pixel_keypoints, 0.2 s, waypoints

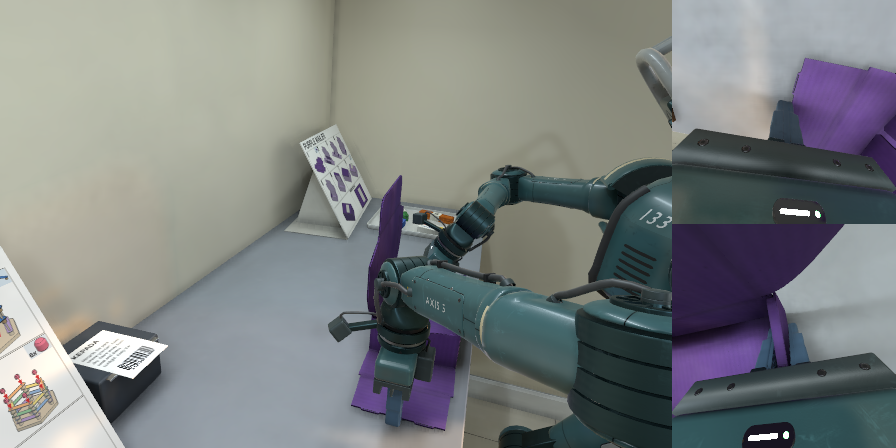R 159 139 973, -57 71 42, 29 -31 91, 14. L 82 270 628, -4 95 32, 30 -29 91, 0. Base. Camera 480, 5 -94 -35

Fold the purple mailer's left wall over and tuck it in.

R606548505568606506570596506 L564657499558758502555773502
